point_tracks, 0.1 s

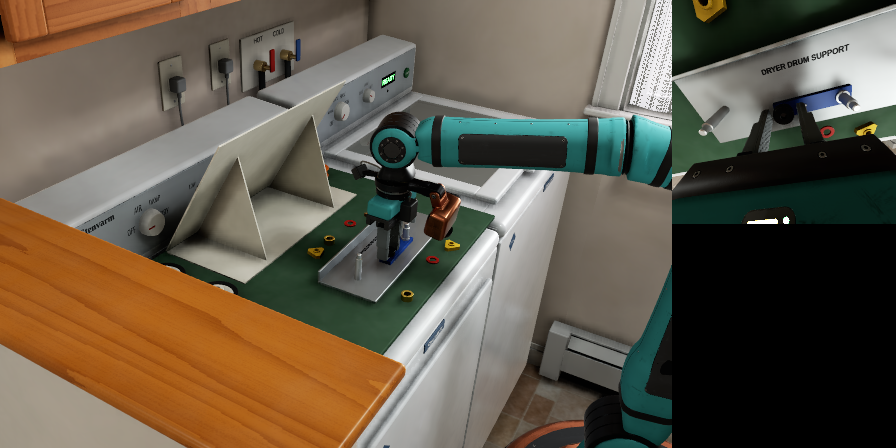R 101 47 1303, -3 86 51, 53 -41 74, 35. Camera 743, 3 -86 -51
0: (392.1, 191.9, 1.242)
1: (380.6, 253.8, 1.282)
2: (394.2, 241.0, 1.323)

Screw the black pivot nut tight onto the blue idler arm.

0: (392.4, 192.1, 1.242)
1: (381.1, 254.1, 1.282)
2: (394.1, 241.2, 1.323)
